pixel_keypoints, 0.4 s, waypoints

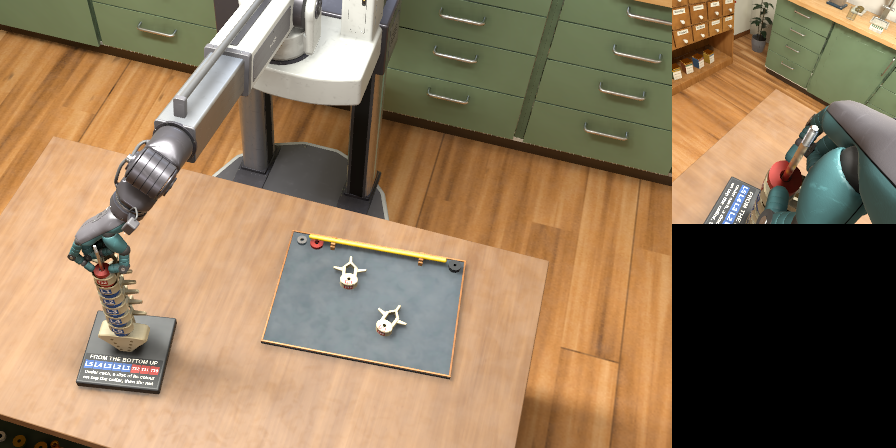R -421 88 1569, 2 85 52, -99 -5 11, 8, tips 18 28 104, 17 68 105, 7 32 73, -8 29 66, -17 31 58. Base. Camera 1615, 3 -60 -80

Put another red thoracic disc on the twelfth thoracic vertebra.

R257486500282571499255569501t499478516i497525514m500502508r500500504l500500503 B501500500
